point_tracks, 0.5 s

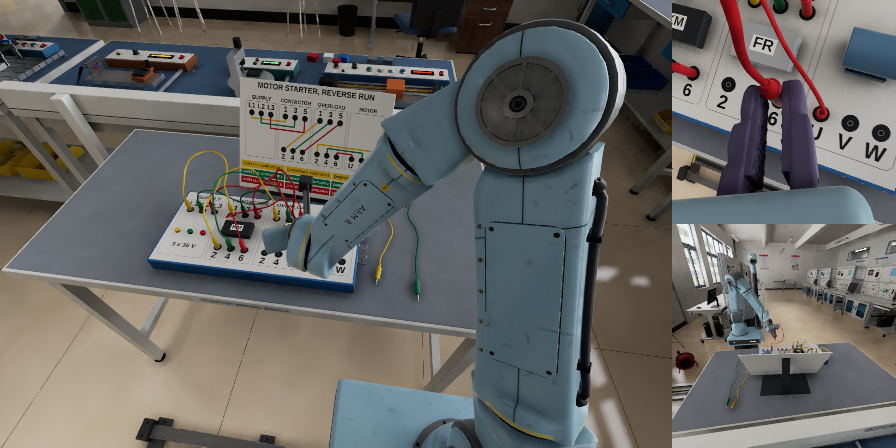R -76 4 669, -24 -15 96, 95 -24 20, 10. Base. Head 8 50. Camera 1479, 0 -64 -77
0: (308.1, 236.1, 0.554)
1: (291.8, 226.9, 0.666)
2: (305.9, 223.4, 0.672)
base: (0.000, 0.000, 0.000)
head: (0.140, 0.871)

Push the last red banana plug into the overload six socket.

0: (294.3, 261.7, 0.609)
1: (287.3, 243.7, 0.723)
2: (296.1, 242.3, 0.725)
